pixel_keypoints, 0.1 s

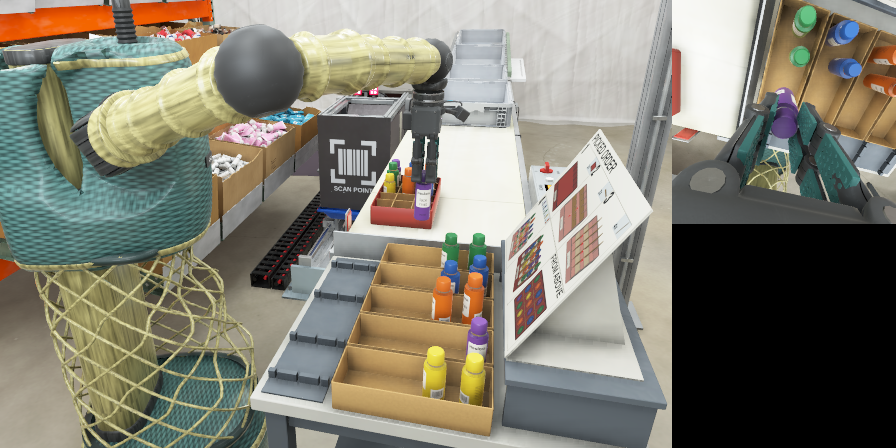R 192 -113 1143, 2 91 41, -27 40 -88, 23. Base. Camera 631, -2 -91 -41

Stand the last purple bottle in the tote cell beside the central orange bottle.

R587330544585407534584411552 B500500500
